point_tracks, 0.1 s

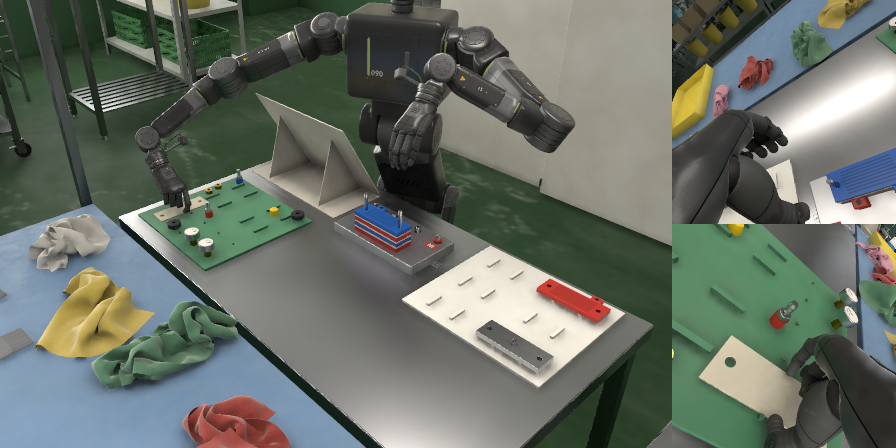R -469 -46 1919, 2 85 52, 66 38 -65, 31, tips 15 16 113, 15 77 114, 7 45 63, -10 41 57, -22 41 52. L 171 -164 1562, 1 85 52, 64 -40 65, 68, tips 14 -5 124, 21 -88 126, 4 -88 126, -12 -88 122, -27 -88 110. Base. Camera 968, -2 -85 -52
0: (173.2, 172.1, 1.856)
1: (175.1, 204.7, 1.935)
2: (183.5, 210.9, 1.902)
3: (0.015, 0.016, 0.113)
4: (0.015, 0.077, 0.114)
5: (0.007, 0.045, 0.063)
6: (-0.010, 0.041, 0.057)
7: (-0.022, 0.041, 0.052)
10: (407.0, 109.6, 1.499)
11: (414.8, 150.0, 1.590)
12: (394.2, 162.1, 1.533)
13: (0.014, -0.005, 0.124)
14: (0.021, -0.088, 0.126)
15: (0.004, -0.088, 0.126)
16: (-0.012, -0.088, 0.122)
17: (-0.027, -0.088, 0.110)
base: (0.000, 0.000, 0.000)

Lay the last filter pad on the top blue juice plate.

0: (173.3, 171.9, 1.856)
1: (176.4, 205.3, 1.930)
2: (182.3, 209.7, 1.907)
3: (0.016, 0.028, 0.110)
4: (0.017, 0.065, 0.110)
6: (-0.011, 0.042, 0.056)
7: (-0.022, 0.042, 0.051)
10: (420.6, 94.5, 1.455)
11: (427.4, 136.6, 1.547)
12: (408.5, 149.2, 1.489)
17: (-0.027, -0.091, 0.109)
